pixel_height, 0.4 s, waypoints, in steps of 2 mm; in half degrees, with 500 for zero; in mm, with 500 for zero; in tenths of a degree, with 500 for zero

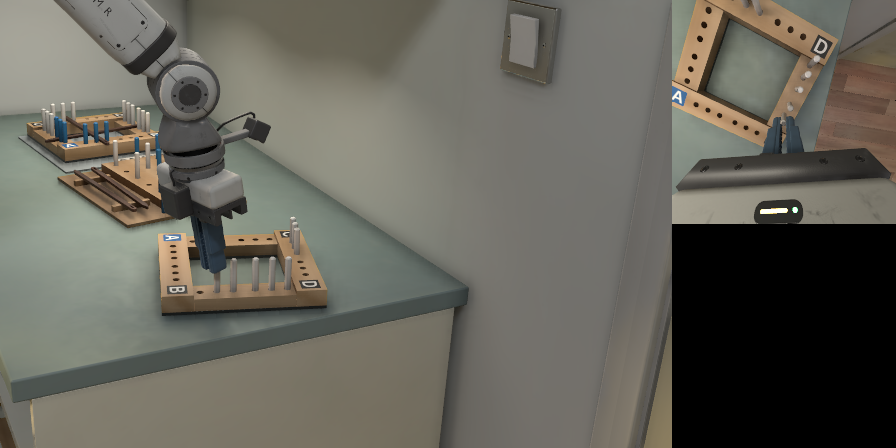R -128 436 990, 13 98 12, 69 -1 -73, 6. Base. Camera 1303, 2 36 93, 100 -5 0

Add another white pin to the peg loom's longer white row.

R212269427500500500494 B500500500
